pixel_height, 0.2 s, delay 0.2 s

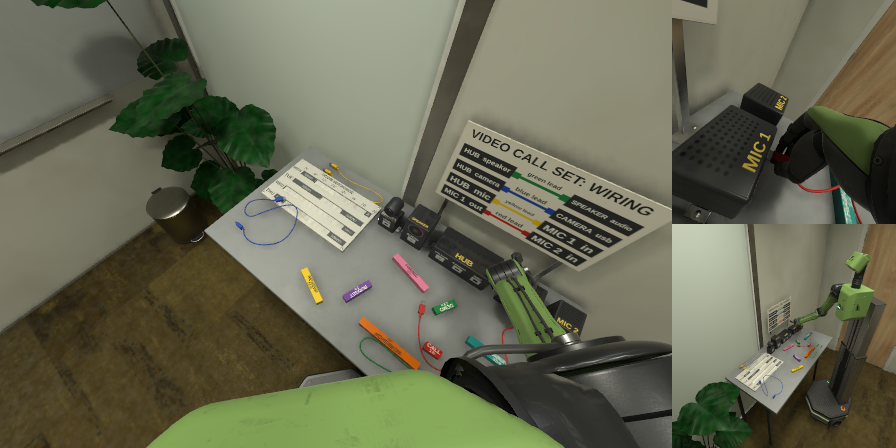R 518 808 207, 15 99 5, 74 -8 -66, 12, tips 14 33 124, 23 60 125, 6 60 125, -11 43 55. Base. Head -9 57. Camera 845, 0 84 54, 100 0 0

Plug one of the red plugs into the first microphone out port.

R519316035500500500489t504525490i498487495m500490496r500500500 E501500
